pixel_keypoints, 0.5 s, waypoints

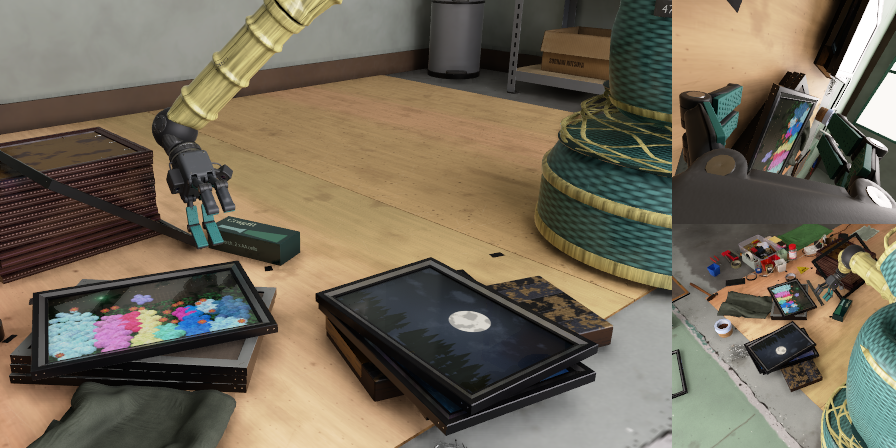R -218 6 1244, 41 82 -40, 31 -54 -78, 101. Camera 593, 0 -93 -38

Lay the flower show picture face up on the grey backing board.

R354372485366480501382430489
